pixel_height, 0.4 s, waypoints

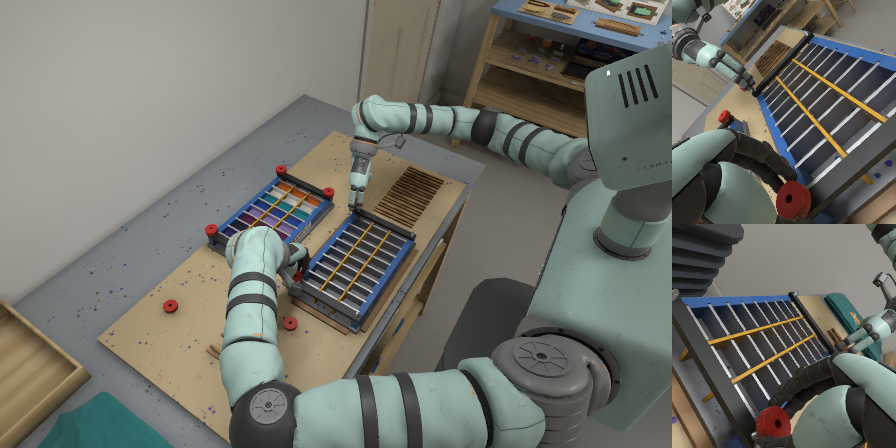R 88 697 719, 0 100 0, -30 0 -95, 22, tips 12 23 104, 20 57 105, 6 58 105. L -48 708 503, 0 100 -1, -46 -1 -89, 32, tips 13 -17 105, 20 -61 105, 5 -62 105. Base. Camera 784, 4 73 68, 100 -5 0

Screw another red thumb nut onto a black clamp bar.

R358200088499499500485t501507498i500496499m500497499 L294276076500500500499t500500500i500500500m500500500 B500500500
